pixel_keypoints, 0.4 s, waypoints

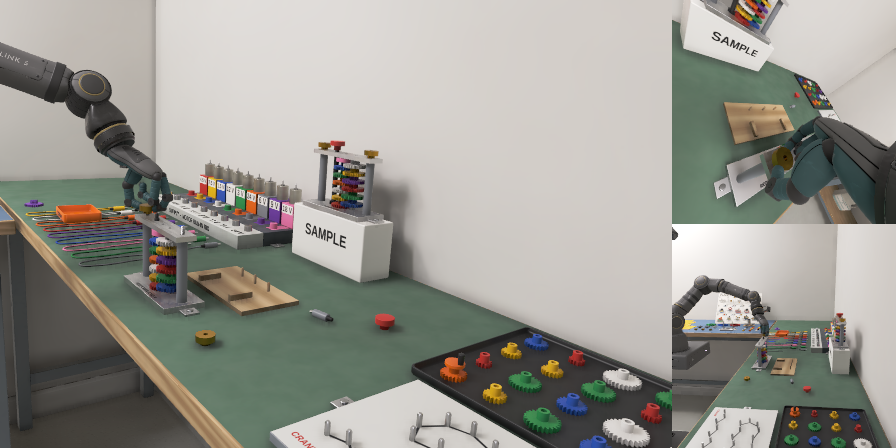R -318 -19 969, -6 97 23, 93 14 -34, 11, tips 14 23 91, 15 55 91, 5 38 53. Base. Camera 333, 7 -97 -22

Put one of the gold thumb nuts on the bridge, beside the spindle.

R313375504304480500322484503t500497500i500503500m500500500 B500500500
